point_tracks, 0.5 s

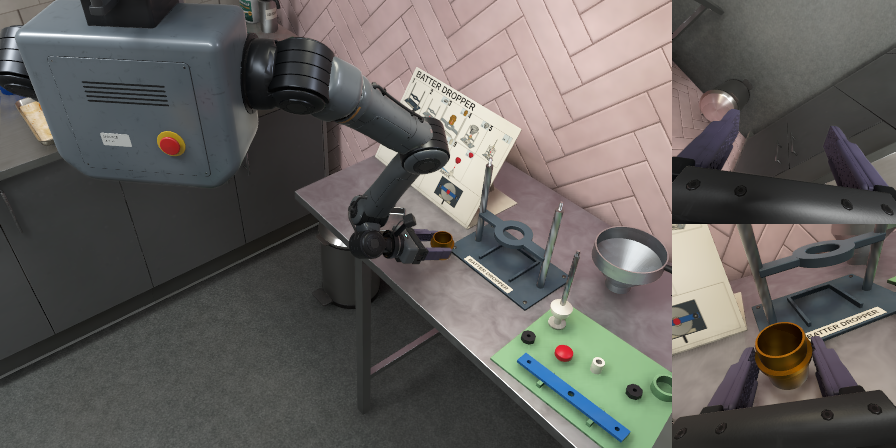R 260 52 1604, 89 2 45, 34 61 -71, 59. L -389 -355 1833, 3 75 66, -99 -9 15, 94. Base. Camera 1159, -3 -75 -66
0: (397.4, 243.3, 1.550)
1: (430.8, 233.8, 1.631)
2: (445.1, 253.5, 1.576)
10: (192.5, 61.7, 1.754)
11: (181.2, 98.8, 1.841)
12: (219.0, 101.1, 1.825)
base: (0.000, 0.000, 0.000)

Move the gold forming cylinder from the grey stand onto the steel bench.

0: (396.4, 243.2, 1.554)
1: (430.6, 234.8, 1.632)
2: (443.1, 252.0, 1.583)
10: (192.6, 61.8, 1.754)
11: (181.3, 98.9, 1.841)
12: (219.1, 101.2, 1.825)
